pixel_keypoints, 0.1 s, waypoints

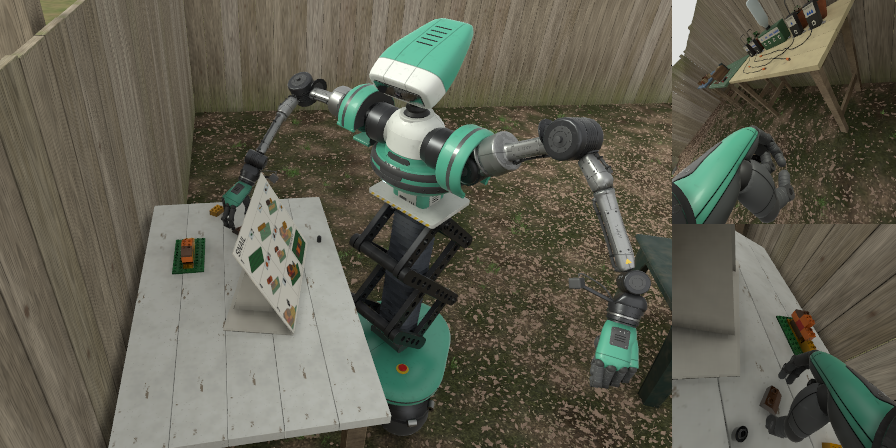R -334 -7 1708, -6 84 55, -62 40 -68, 53, tips 15 13 125, 24 80 125, 6 81 125, -10 40 66, -21 39 59. L 545 329 1054, -4 83 56, 40 -50 77, 0, tips 17 -37 106, 18 -57 108, 6 -43 74, -10 -40 66, -21 -39 59. Base. Camera 1001, 5 -83 -55

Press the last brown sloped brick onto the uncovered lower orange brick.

R401452501409491499396503503t500505500i500495500m500495500r500500500l500500500 L774671500754722502754737497t500499500i500500500m500500500l500500500 B500500500
